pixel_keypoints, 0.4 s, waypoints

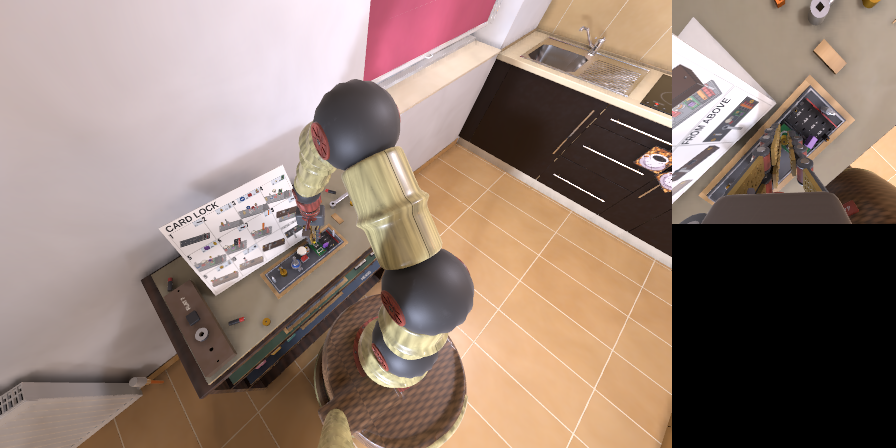R -84 51 956, 0 54 84, 100 5 -3, 10. Base. Camera 901, 0 -54 -84

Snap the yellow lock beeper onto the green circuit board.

R476492503475518502480519502 B500500500
